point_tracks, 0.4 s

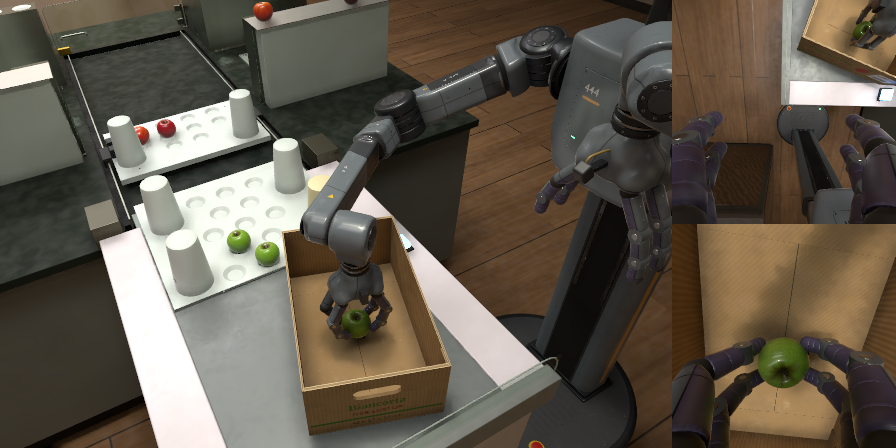R 45 218 1146, 4 75 66, 95 -24 21, 42, tips 22 -31 175, 22 30 175, -22 31 175, -22 -31 175. L 393 11 784, 4 76 65, -48 -56 68, 151, tips 22 88 176, 22 -88 176, -22 -88 176, -22 88 176. Camera 958, -4 -76 -65
0: (354.6, 285.0, 1.067)
1: (342.3, 325.5, 1.140)
2: (368.6, 317.7, 1.153)
3: (0.022, -0.031, 0.175)
4: (0.022, 0.030, 0.175)
5: (-0.022, 0.031, 0.175)
6: (-0.022, -0.031, 0.175)
10: (619.9, 164.1, 0.706)
11: (551.6, 200.2, 0.842)
12: (644.7, 264.8, 0.725)
13: (0.022, 0.088, 0.176)
14: (0.022, -0.088, 0.176)
15: (-0.022, -0.088, 0.176)
16: (-0.022, 0.088, 0.176)

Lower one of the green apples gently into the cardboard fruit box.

0: (354.7, 287.9, 1.073)
1: (345.5, 327.2, 1.147)
2: (365.3, 321.3, 1.157)
3: (0.022, -0.023, 0.172)
4: (0.023, 0.018, 0.172)
5: (-0.021, 0.016, 0.171)
6: (-0.022, -0.016, 0.171)
10: (620.0, 164.0, 0.706)
11: (551.7, 200.1, 0.842)
12: (644.8, 264.8, 0.726)
